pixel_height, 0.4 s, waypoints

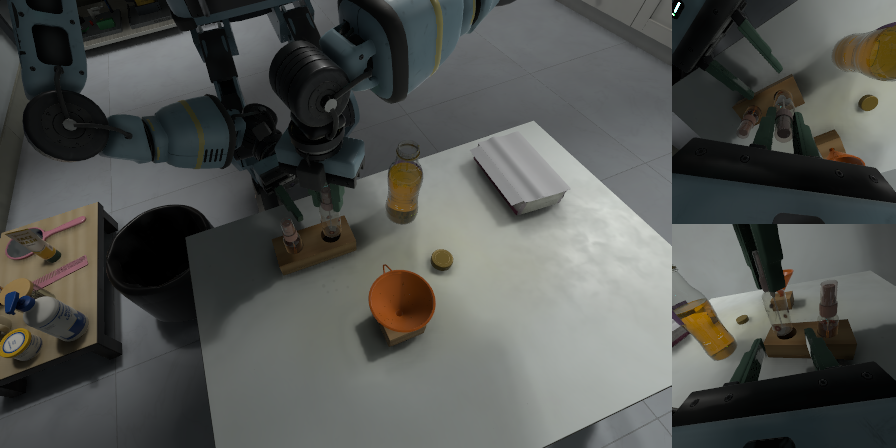R -81 506 395, 55 21 -81, -83 0 -56, 56. L -48 440 351, 0 100 1, 94 0 -35, 23. Base. Camera 565, -6 82 57, 100 8 0

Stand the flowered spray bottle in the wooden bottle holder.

R312204060 L325204117500500500490 B500500500
